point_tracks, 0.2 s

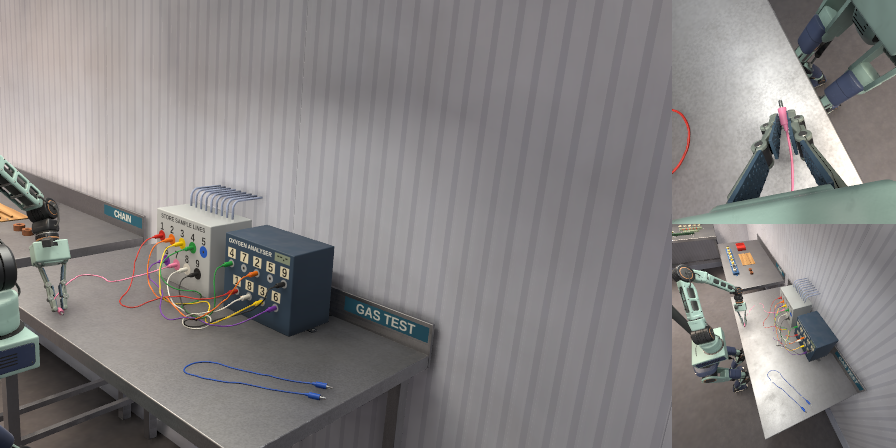R -795 229 1763, 24 96 -16, -78 9 -62, 12. Base. Camera 741, 8 -97 -24
0: (50.7, 262.3, 1.783)
1: (63.7, 301.8, 1.773)
2: (51.8, 303.7, 1.753)
base: (0.000, 0.000, 0.000)

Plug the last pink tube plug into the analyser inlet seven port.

0: (51.5, 257.2, 1.779)
1: (62.2, 297.2, 1.766)
2: (54.8, 298.3, 1.754)
